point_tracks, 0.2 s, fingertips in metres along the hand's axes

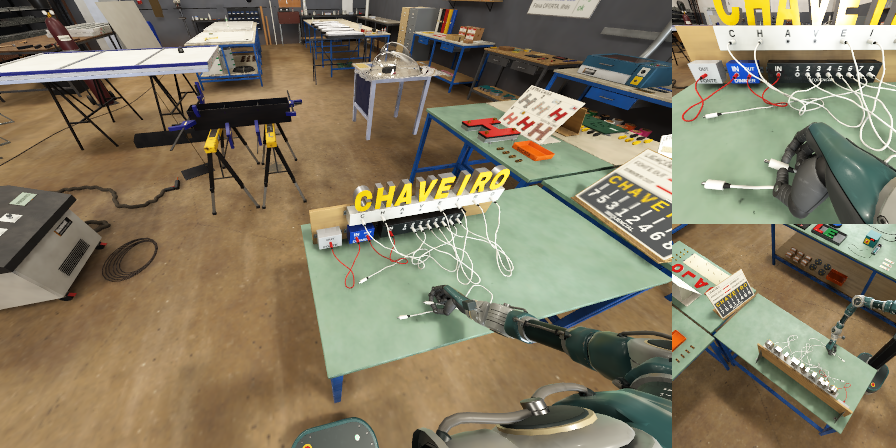R 332 281 792, -58 53 62, 7 -72 69, 0, tips 17 34 107, 18 56 109, 6 44 64, -10 40 58, -21 40 52. Base. Head -11 46. Camera 795, 0 -70 -72
0: (460.4, 290.8, 0.718)
1: (429.5, 305.3, 0.785)
2: (428.3, 299.7, 0.799)
3 thumb: (0.017, 0.034, 0.107)
4 index: (0.018, 0.056, 0.109)
5 middle: (0.006, 0.044, 0.064)
6 ring: (-0.010, 0.040, 0.058)
7 little: (-0.021, 0.040, 0.052)
base: (0.000, 0.000, 0.000)
head: (-0.200, 0.799)

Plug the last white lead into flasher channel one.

0: (462.5, 288.3, 0.707)
1: (430.9, 303.0, 0.773)
2: (429.6, 297.5, 0.787)
3 thumb: (0.018, 0.039, 0.105)
4 index: (0.019, 0.051, 0.106)
6 ring: (-0.010, 0.041, 0.058)
7 little: (-0.021, 0.041, 0.052)
head: (-0.199, 0.799)
